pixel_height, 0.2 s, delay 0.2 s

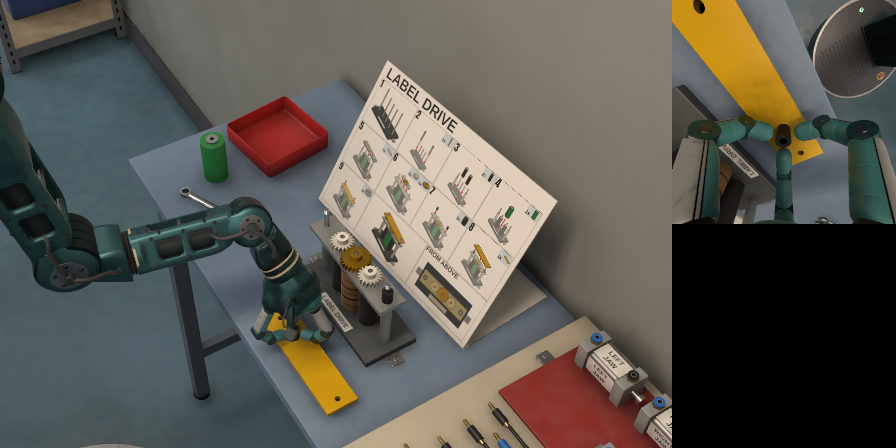R -63 1237 895, 0 100 0, -88 0 48, 28, tips 0 -22 137, 19 11 137, -20 11 137. Base. Camera 1263, 0 74 68, 100 -1 0

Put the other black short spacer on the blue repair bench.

R309307095500500500500t500500500i500500500m500500500 B500500500
